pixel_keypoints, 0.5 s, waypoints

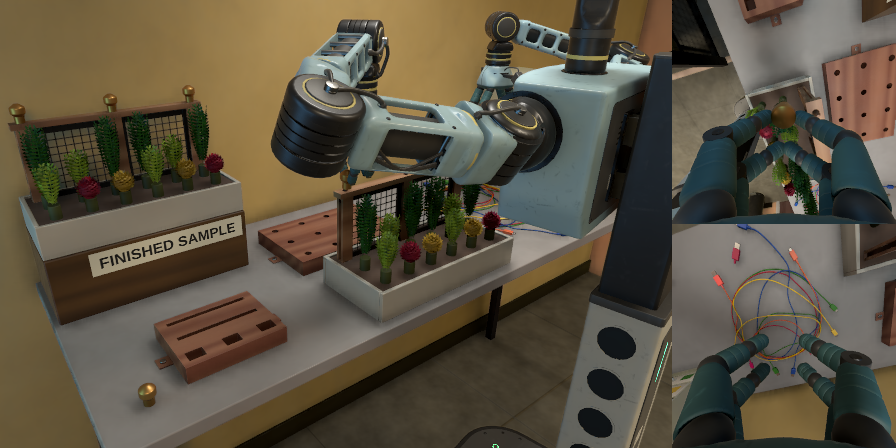R 392 -264 1314, 0 91 41, -93 16 -34, 30, tips 19 -23 131, 19 23 131, -19 23 131, -19 -24 131. L 38 -91 921, 0 91 41, -36 -38 85, 18, tips 18 17 130, 19 -18 131, -19 -5 126, -19 6 127. Base. Camera 552, 0 -91 -41

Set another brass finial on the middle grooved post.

R658270501660342500647344502i500500500m500500500r500500500 L582273624575363611582367627t500486494i500524490m500509495r500491495 B500500500
